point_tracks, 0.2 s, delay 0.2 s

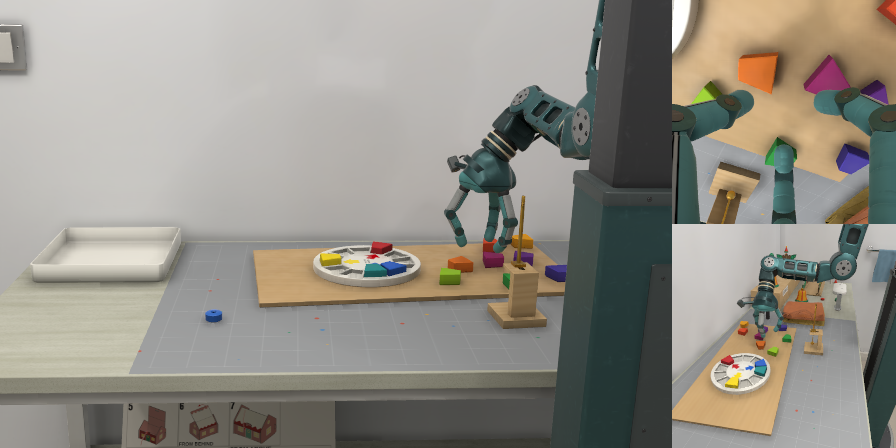R 262 27 1459, -2 96 27, 100 1 6, 58, tips 0 -37 153, 32 18 152, -32 19 152. Base. Camera 497, 1 -96 -28
0: (487.3, 171.9, 1.427)
1: (460.8, 237.8, 1.457)
2: (503.9, 238.0, 1.462)
3: (0.000, -0.037, 0.153)
4: (0.032, 0.018, 0.152)
5: (-0.032, 0.019, 0.152)
base: (0.000, 0.000, 0.000)

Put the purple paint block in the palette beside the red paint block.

0: (537.0, 174.1, 1.464)
1: (509.9, 236.7, 1.505)
2: (553.5, 240.1, 1.488)
3: (0.000, -0.037, 0.152)
4: (0.031, 0.018, 0.152)
